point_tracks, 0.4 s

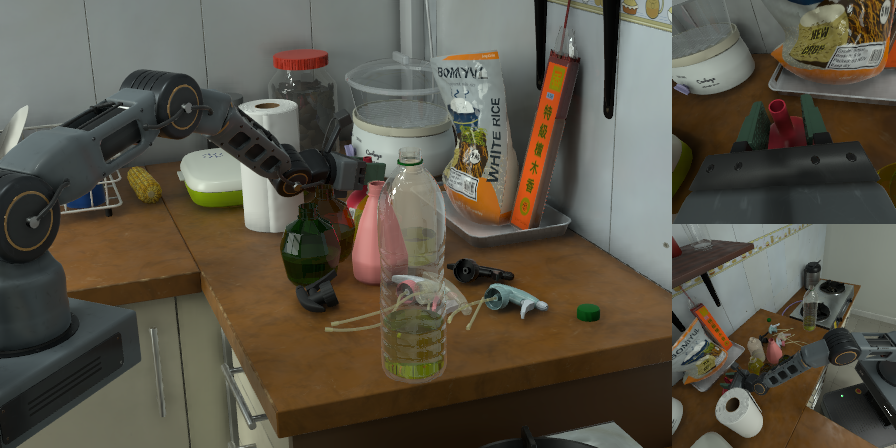R 62 -99 1972, 79 -3 62, 60 25 -76, 41. Camera 674, -4 -94 -34
0: (316.6, 169.5, 1.898)
1: (358.5, 166.0, 1.995)
2: (379.0, 173.1, 1.949)

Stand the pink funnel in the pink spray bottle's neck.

0: (315.9, 170.4, 1.901)
1: (364.3, 169.6, 1.983)
2: (371.8, 172.3, 1.966)
